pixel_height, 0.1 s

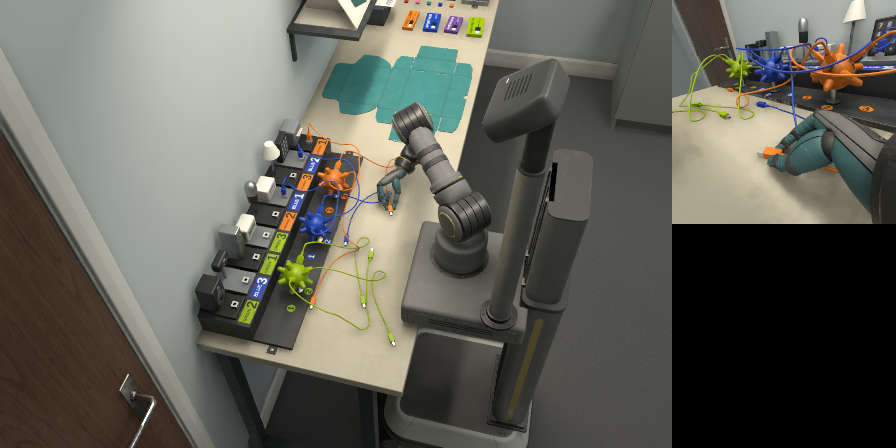R 59 1481 1295, 3 63 -78, -100 -1 -5, 1, tips 14 29 105, 13 49 106, 5 37 61. Base. Camera 1491, -5 77 64, 100 7 0

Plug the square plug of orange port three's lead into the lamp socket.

R389205011500500500499t501523490i504476489m500500497 B500500500
